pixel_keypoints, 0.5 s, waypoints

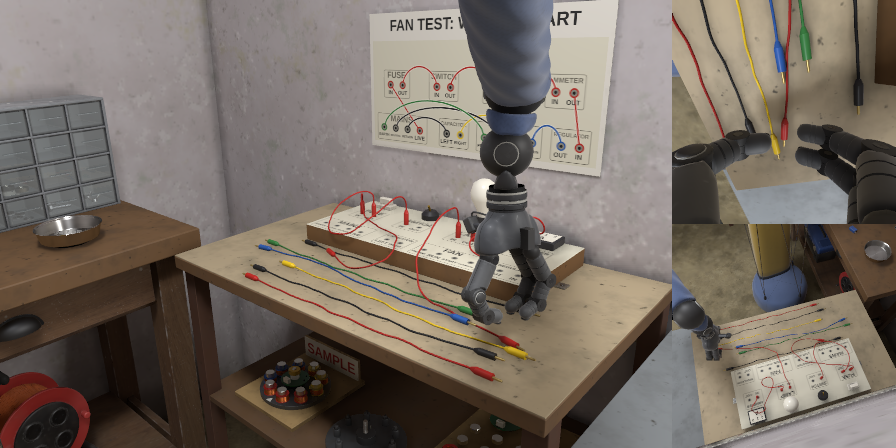R 271 149 930, 7 97 21, 87 -16 47, 28, tips 0 -26 159, 15 24 160, -15 25 160. Base. Camera 496, -4 -95 -32

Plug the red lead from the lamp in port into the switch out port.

R668562513661673516676665509t500506500i500492500m500492500 B500500500
